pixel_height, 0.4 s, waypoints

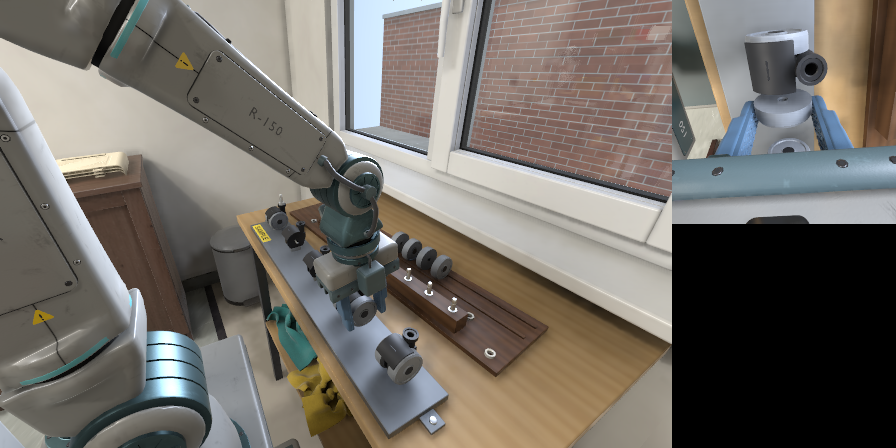R 35 347 357, 12 99 7, 86 -14 48, 49. Camera 407, -1 47 88, 100 3 0

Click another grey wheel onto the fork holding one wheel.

R363315049500500500487
